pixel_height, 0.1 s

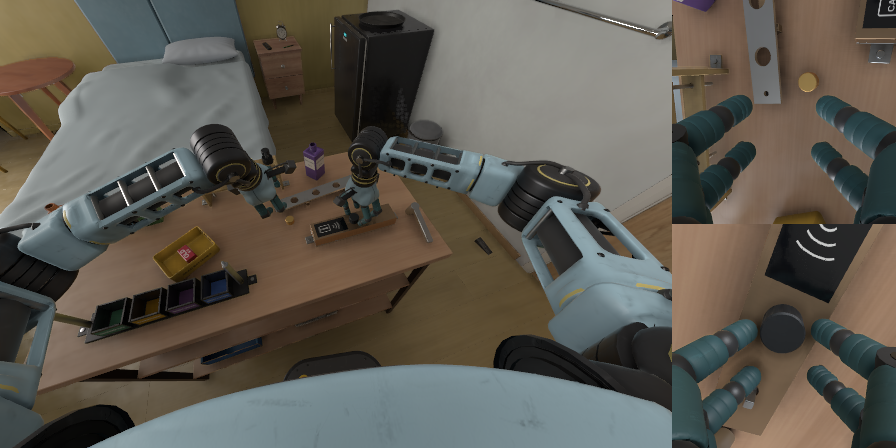R 66 512 394, 0 100 0, -67 0 74, 34, tips 19 -25 131, 19 26 131, -19 25 131, -19 -25 131. L -157 418 373, 7 90 43, 33 38 -86, 41, tips 19 28 131, 19 -28 131, -19 -28 131, -19 28 131. Base. Camera 568, 0 82 57, 100 0 0

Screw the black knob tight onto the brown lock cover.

R358212055500500500498t500503500i500497500m500498500r500502500 L272196150500500500501t500500499i500500500m500500500r500500500 B500500500
